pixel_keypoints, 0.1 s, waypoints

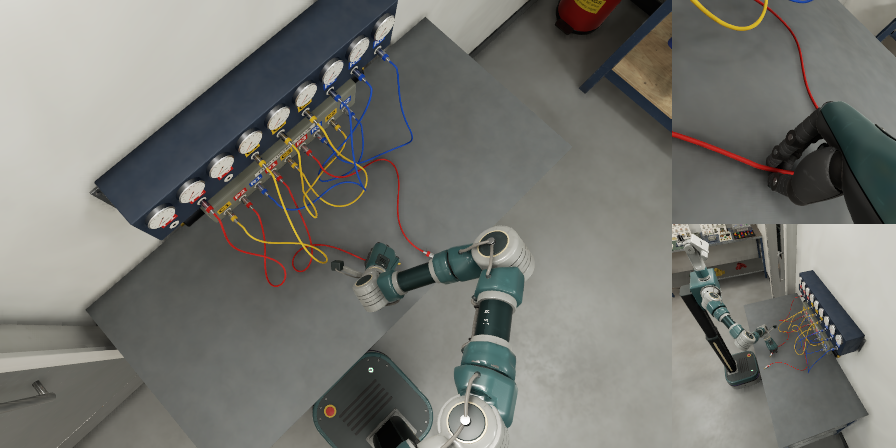R 103 100 1318, -10 17 98, 48 -85 20, 4, tips 13 32 125, 24 47 125, 6 54 125, -10 40 66, -21 39 59. Base. Camera 1322, 0 -22 -97

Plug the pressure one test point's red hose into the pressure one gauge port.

R543544505534554506537548504t502513499i500499500m500494500r500500500l500500500 B500499500
